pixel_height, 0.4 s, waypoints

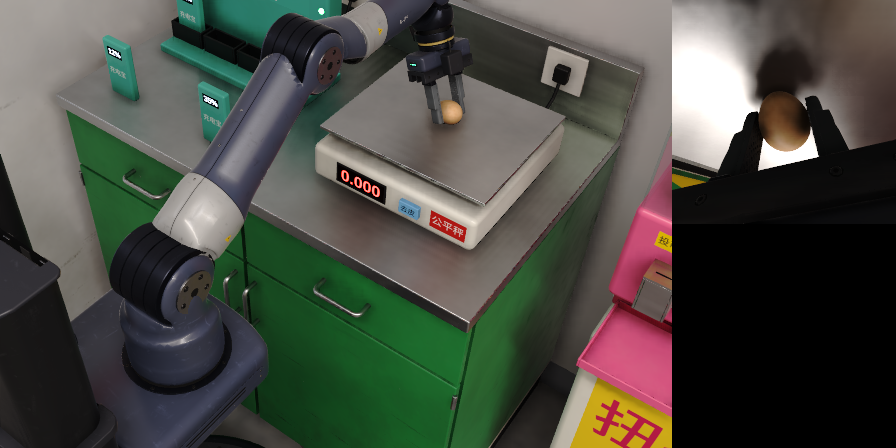R 217 914 1221, 23 91 -33, 81 1 59, 41. Camera 1049, 1 70 71, 100 -2 0

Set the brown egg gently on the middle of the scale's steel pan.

R447113131500500500498
